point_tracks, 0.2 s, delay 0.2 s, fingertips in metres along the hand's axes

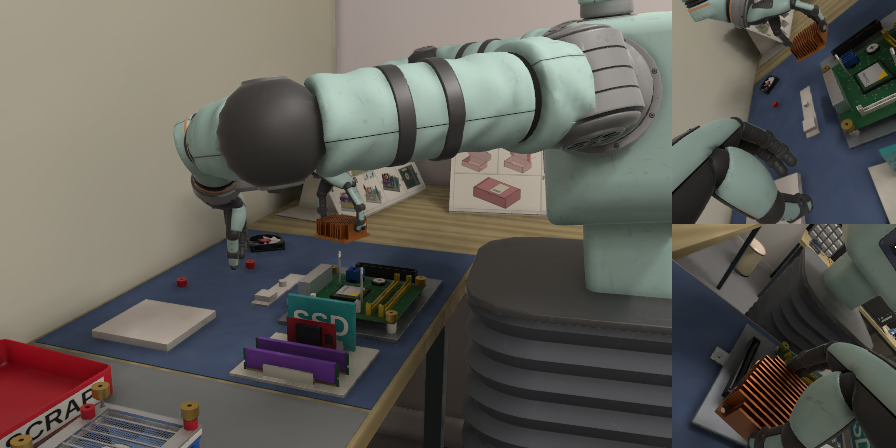R 4 -6 1269, 1 96 27, 79 15 -59, 65, tips 13 8 104, 20 87 105, 5 86 105. L -140 44 1013, 1 96 27, 6 27 -96, 28, tips 13 -19 105, 20 -60 106, 6 -59 105. Base. Camera 449, 0 -96 -27
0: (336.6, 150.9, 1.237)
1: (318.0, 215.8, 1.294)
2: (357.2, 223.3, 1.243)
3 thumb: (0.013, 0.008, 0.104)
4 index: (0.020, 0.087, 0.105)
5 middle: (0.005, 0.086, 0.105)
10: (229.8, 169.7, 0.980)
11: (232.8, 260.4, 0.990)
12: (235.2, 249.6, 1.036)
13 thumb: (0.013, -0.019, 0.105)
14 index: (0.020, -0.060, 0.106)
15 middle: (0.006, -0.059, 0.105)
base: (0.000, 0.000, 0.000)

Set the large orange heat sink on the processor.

0: (337.9, 149.7, 1.216)
1: (319.3, 217.8, 1.259)
2: (358.4, 221.0, 1.237)
3 thumb: (0.014, 0.028, 0.101)
4 index: (0.019, 0.077, 0.107)
5 middle: (0.005, 0.077, 0.106)
10: (229.5, 169.4, 0.980)
11: (232.5, 260.1, 0.989)
12: (234.9, 249.2, 1.035)
13 thumb: (0.013, -0.018, 0.105)
